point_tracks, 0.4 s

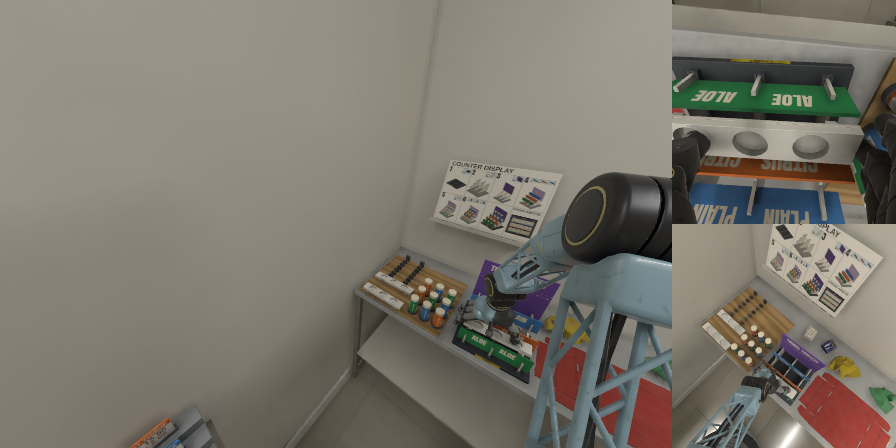R 568 389 845, 23 73 64, -77 -26 59, 142, tips 0 -86 176, 30 95 176, 0 79 179, -30 95 176. Base. Camera 854, 0 -89 -46
0: (492.3, 310.8, 0.768)
1: (511.8, 338.3, 0.798)
2: (461.9, 315.3, 0.892)
3: (0.000, -0.086, 0.176)
4: (0.030, 0.095, 0.176)
5: (0.000, 0.079, 0.179)
6: (-0.030, 0.095, 0.176)
base: (0.000, 0.000, 0.000)

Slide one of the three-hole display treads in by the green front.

0: (492.4, 310.8, 0.770)
1: (509.5, 337.3, 0.803)
2: (464.1, 316.5, 0.889)
3: (0.000, -0.075, 0.179)
5: (0.000, 0.062, 0.182)
